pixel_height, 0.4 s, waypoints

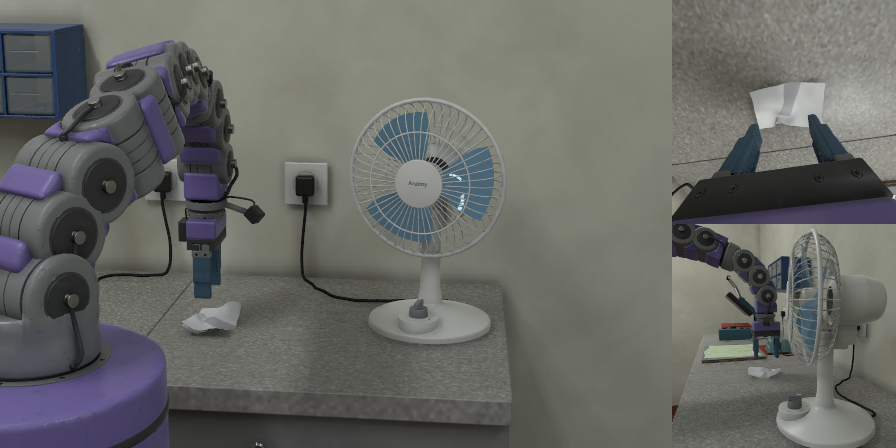R -218 565 1840, -1 100 1, -10 1 -99, 65. Base. Camera 638, 0 24 97, 100 0 0

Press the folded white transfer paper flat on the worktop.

R210287068506466503484 B500500500
